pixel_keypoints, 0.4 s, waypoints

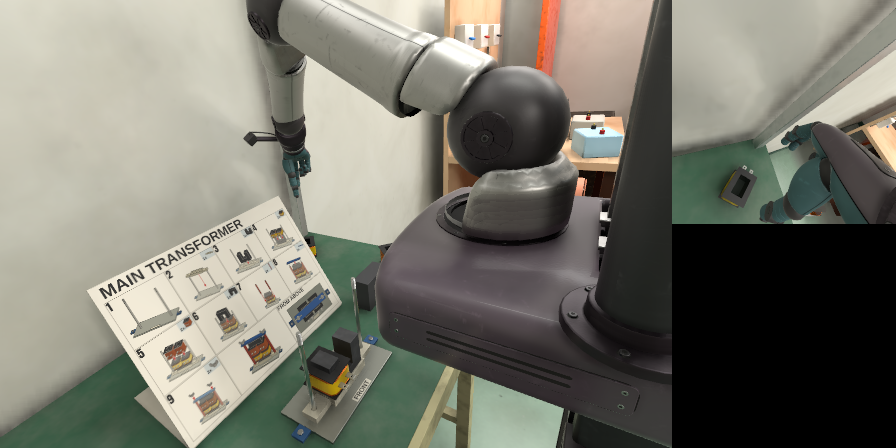R -117 -106 1034, 12 90 41, -13 -39 91, 84, tips 15 -2 125, 24 97 126, 7 96 125, -10 40 66, -21 39 60. Base. Camera 539, -12 -90 -42

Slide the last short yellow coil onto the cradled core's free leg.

R461459563468524567466504554t500501500i500500500m500500500r500500500l500500500 B500500500
